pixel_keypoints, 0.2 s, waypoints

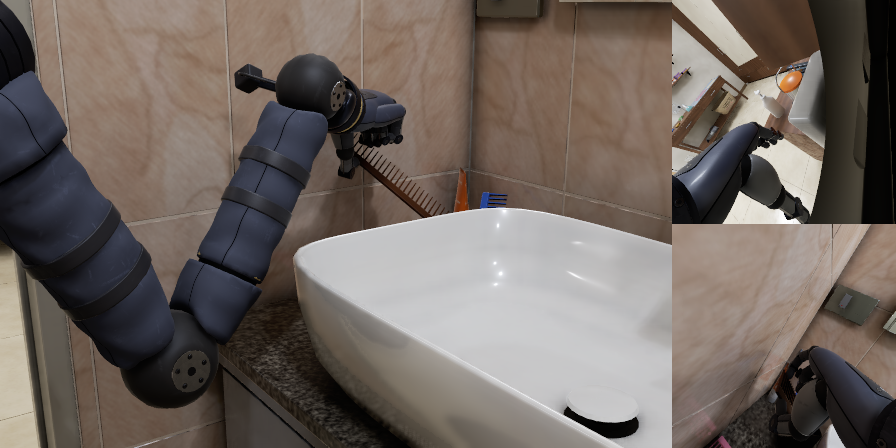R 37 -85 1039, 13 68 73, 50 -68 54, 18, tips 17 24 106, 18 69 108, 6 45 63, -10 42 56, -22 41 51. L -301 -228 1150, 1 96 28, -22 27 -94, 96, tips 15 12 123, 21 -106 124, 4 -106 125, -13 -107 122, -28 -104 102. Camera 402, -1 -96 -28

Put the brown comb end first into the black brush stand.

R565251516565363526578351513t500508498i501490496m500500500r500500500l501499501 L285140500
